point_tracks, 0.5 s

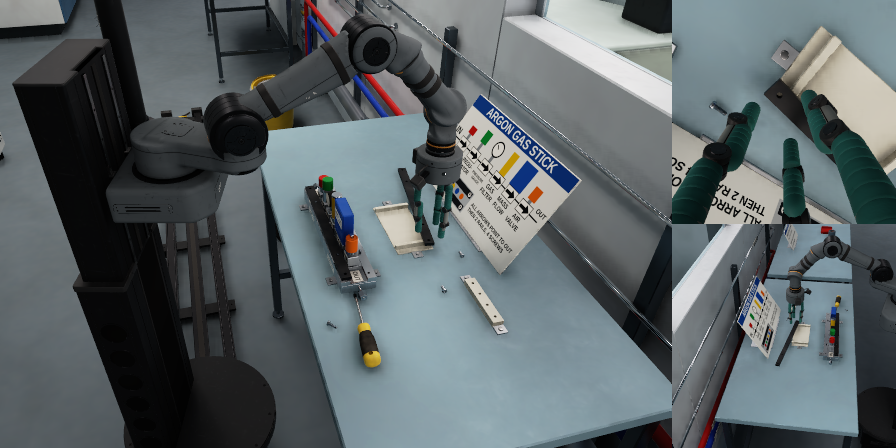R 229 5 1335, 1 83 56, -100 5 -6, 48. Base. Camera 846, 0 -81 -59
0: (435.7, 181.0, 1.268)
1: (445.1, 224.3, 1.337)
2: (416.8, 225.6, 1.333)
base: (0.000, 0.000, 0.000)

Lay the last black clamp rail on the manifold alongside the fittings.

0: (433.9, 186.0, 1.275)
1: (443.8, 228.6, 1.344)
2: (415.6, 230.3, 1.340)
